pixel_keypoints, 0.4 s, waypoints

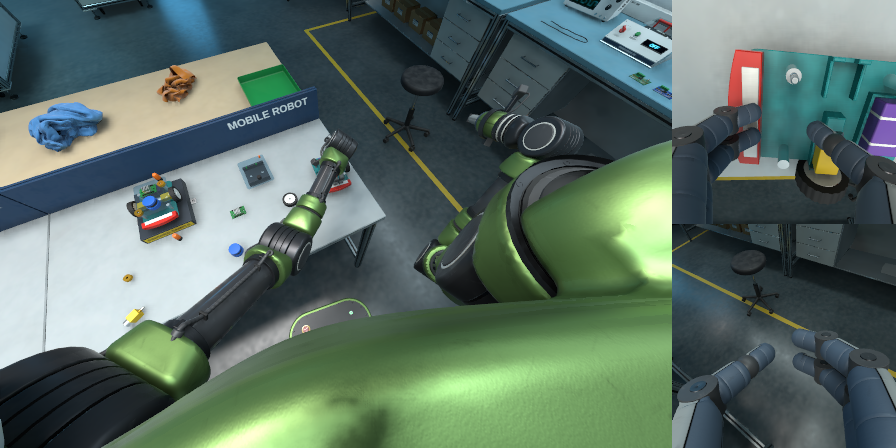R 419 -280 623, 36 -42 83, 90 39 -18, 14, tips 0 -16 146, 12 15 147, -12 14 147. L -8 -192 887, 0 43 90, -35 -84 40, 39, tips 0 28 145, 12 -28 147, -12 -27 147. Base. Camera 1633, 0 -43 -90

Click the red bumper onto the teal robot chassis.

R659352500643347499653351502t500500500i500500500m500500500 L497396510496421506499435511t500499501i500499500m500500500 B500501500
